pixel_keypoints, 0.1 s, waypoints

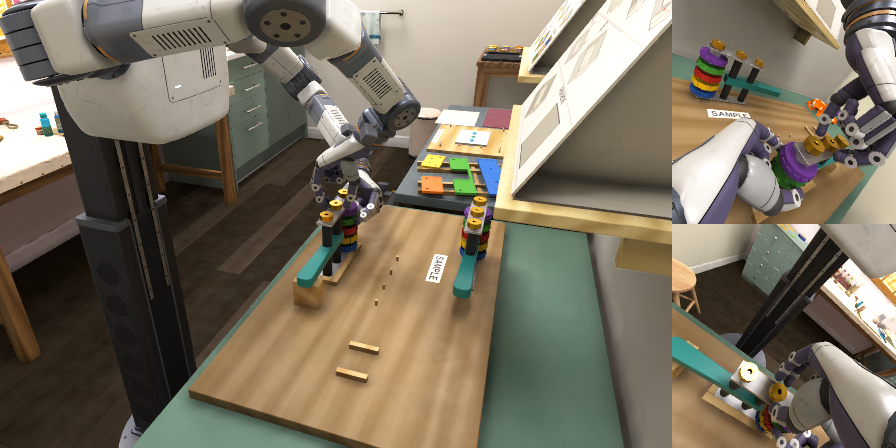R 0 -45 961, 1 89 46, -95 -14 29, 28, tips 15 26 124, 24 69 126, 7 69 125, -10 41 66, -21 40 59. L 23 -18 1033, -54 67 -52, -82 -26 51, 32, tips 16 -14 124, 15 -77 125, 6 -45 63, -10 -43 56, -22 -42 51. Base. Camera 567, -1 -89 -46

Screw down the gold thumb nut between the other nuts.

R498377499509466501491462498t500504500i500495500m500495500r500500499l499500499 L538433500503482496517490504t500482498i502517497m500500500r500500500l501501501 B500500500
